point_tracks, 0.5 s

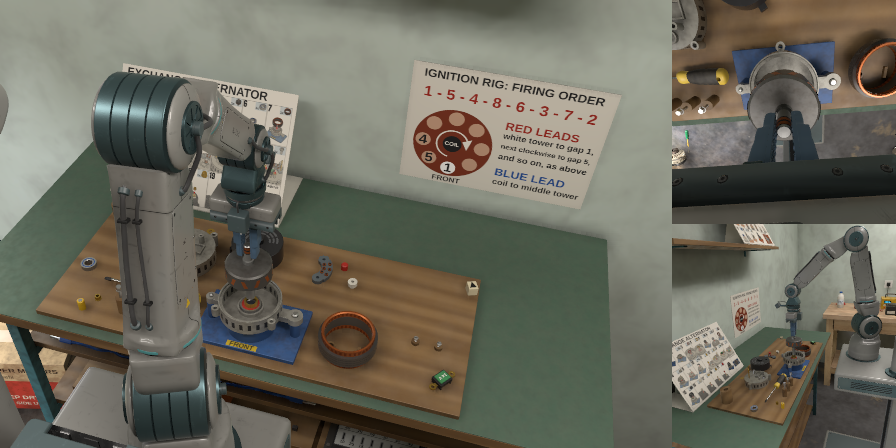R -155 44 1236, -5 74 67, 97 20 -16, 15. Base. Camera 1087, 4 -74 -67
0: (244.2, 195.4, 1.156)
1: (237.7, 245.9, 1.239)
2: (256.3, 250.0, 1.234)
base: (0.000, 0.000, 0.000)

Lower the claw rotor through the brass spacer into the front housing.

0: (244.8, 199.2, 1.161)
1: (240.4, 249.6, 1.243)
2: (254.7, 252.8, 1.239)
